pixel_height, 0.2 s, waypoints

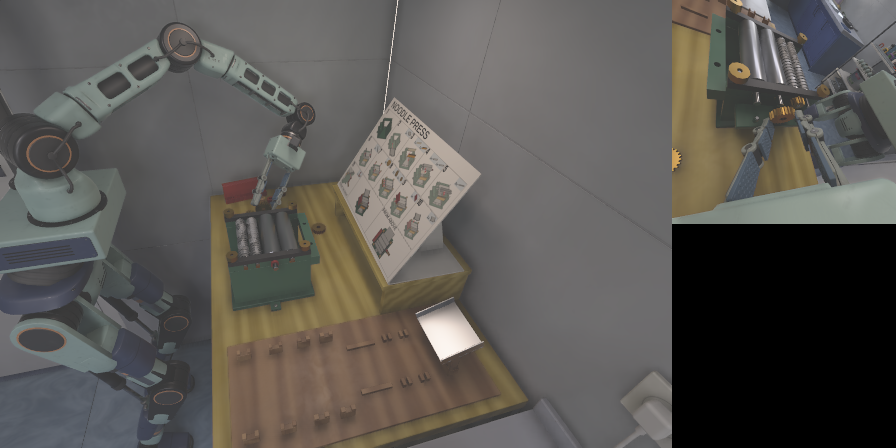R -172 565 807, -30 58 -75, -73 -65 -21, 38. Base. Camera 700, 3 62 79, 100 -4 0

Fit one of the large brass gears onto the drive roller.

R264202136499500499488 B500500500
